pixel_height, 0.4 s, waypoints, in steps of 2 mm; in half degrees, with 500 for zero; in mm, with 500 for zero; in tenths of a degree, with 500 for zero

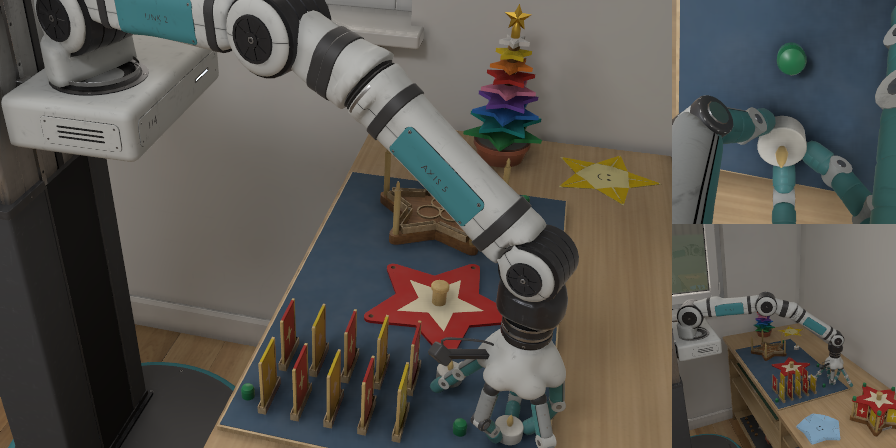R 223 773 725, 0 100 0, 81 0 58, 30, tips 0 -24 146, 101 -33 139, 13 18 146, -13 18 146, -101 -33 139. Base. Camera 1561, 0 54 84, 100 0 0

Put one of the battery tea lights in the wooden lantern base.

R511406408500501500485t500508497i498501502m496495497r505494497l502501502 B500500500
